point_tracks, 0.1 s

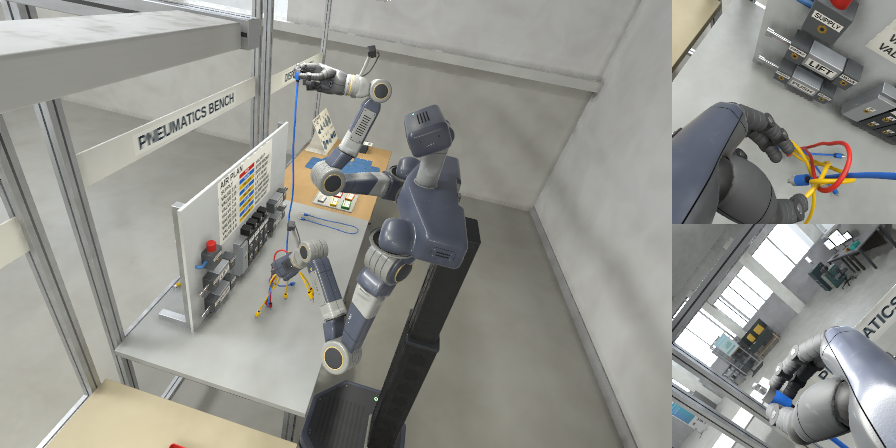R -99 -414 1014, -78 26 -57, -60 -57 56, 9, tips 15 34 124, 23 59 124, 5 58 124, -10 43 56, -22 42 51. L -171 134 1283, 1 8 100, 88 -47 3, 40, tips 15 -20 124, 23 -75 125, 6 -74 125, -10 -40 66, -22 -39 60. Base. Camera 2047, 14 -82 -55
0: (333.0, 72.1, 1.083)
1: (302.0, 75.0, 1.006)
2: (296.2, 71.4, 1.022)
3: (0.015, 0.034, 0.124)
4: (0.023, 0.059, 0.124)
5: (0.005, 0.058, 0.124)
6: (-0.010, 0.043, 0.056)
7: (-0.022, 0.042, 0.051)
10: (280.7, 262.4, 1.163)
11: (293.6, 257.3, 1.284)
12: (278.5, 265.4, 1.282)
13: (0.015, -0.020, 0.124)
14: (0.023, -0.075, 0.125)
15: (0.006, -0.074, 0.125)
16: (-0.010, -0.040, 0.066)
17: (-0.022, -0.039, 0.060)
base: (0.000, 0.000, 0.000)

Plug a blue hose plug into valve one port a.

0: (332.9, 72.0, 1.082)
1: (301.0, 74.3, 1.008)
2: (297.0, 71.8, 1.019)
3: (0.017, 0.059, 0.114)
4: (0.022, 0.048, 0.120)
5: (0.006, 0.048, 0.120)
7: (-0.021, 0.041, 0.051)
10: (285.5, 257.4, 1.173)
11: (294.8, 255.5, 1.296)
12: (279.7, 263.6, 1.287)
16: (-0.010, -0.041, 0.066)
17: (-0.021, -0.040, 0.060)
